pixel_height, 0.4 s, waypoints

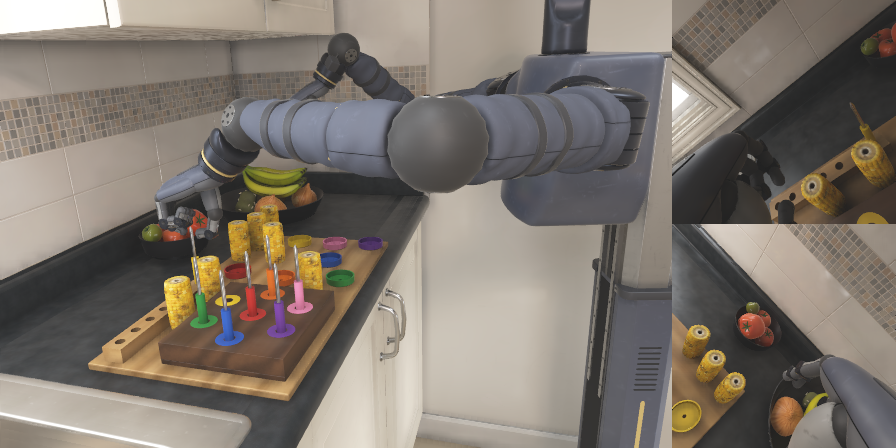R -88 190 1265, 0 100 0, -100 0 8, 96, tips 15 -12 123, 23 106 124, 6 106 125, -10 40 66, -21 39 60. L -242 265 788, -13 99 5, 94 14 -30, 6, tips 17 -31 106, 18 -63 108, 6 -42 72, -10 -40 64, -22 -39 58. Base. Camera 437, -2 31 95, 100 6 0

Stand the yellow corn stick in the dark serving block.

R302138246500500500500t500500500i500500500m500500500r499500500l500500500 L187218163497500496501t500500499i500500500m500499502r500500502l500500500 B500500500
